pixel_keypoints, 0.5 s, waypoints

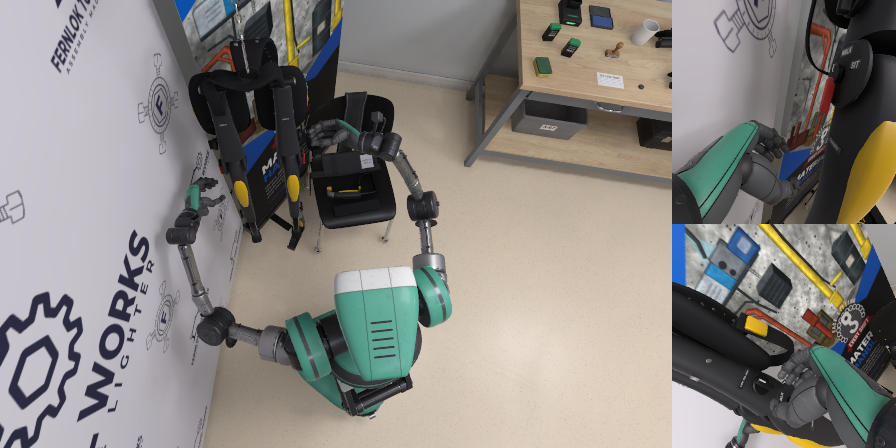R -63 -250 1188, -96 27 -3, -24 -77 60, 29, tips 15 25 124, 21 69 125, 4 69 125, -13 70 122, -28 72 109. L -382 -108 1324, 51 -24 83, 51 85 -8, 37, tips 15 -21 124, 21 -73 126, 4 -73 126, -12 -74 122, -28 -76 109. Base. Camera 2409, 7 -35 -93

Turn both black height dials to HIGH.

R518348487479369482476355485t500500500i500500500m500500500r500500500l500500500 L335402356372414378365379368t500500500i500500500r500500500l500500500 B500500500
